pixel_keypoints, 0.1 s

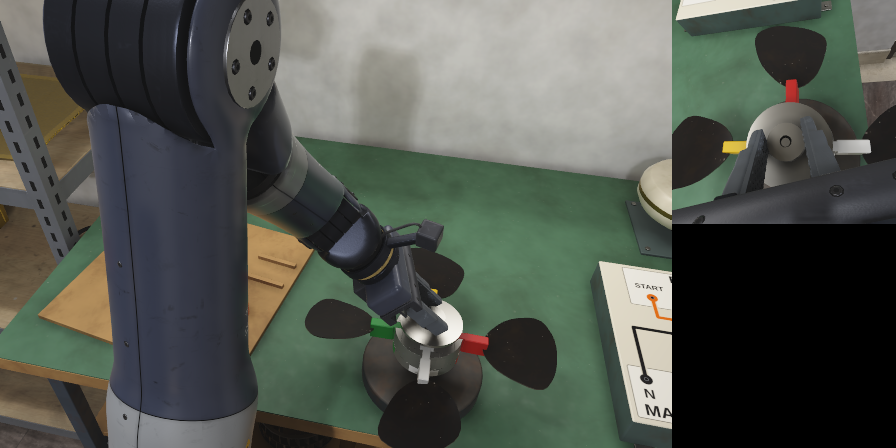R 126 114 727, 64 57 52, 4 65 -76, 33. Base. Camera 692, 2 -76 -65

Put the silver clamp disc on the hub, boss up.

R541560504595625486596642521 B500500500
